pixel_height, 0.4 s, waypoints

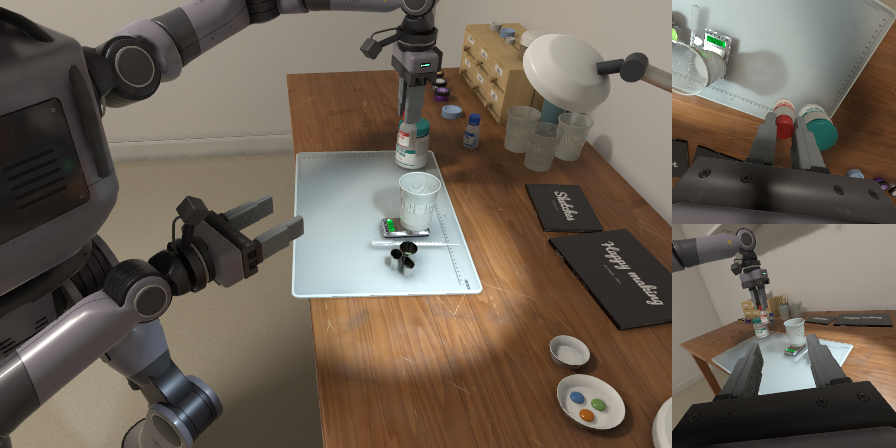R -76 447 611, 73 -1 68, 68 1 -73, 56. L 136 445 936, 0 100 1, -25 -1 97, 22. Camera 606, 0 60 80, 100 0 0

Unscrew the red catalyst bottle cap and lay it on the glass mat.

R278216159 L392109195500543501478
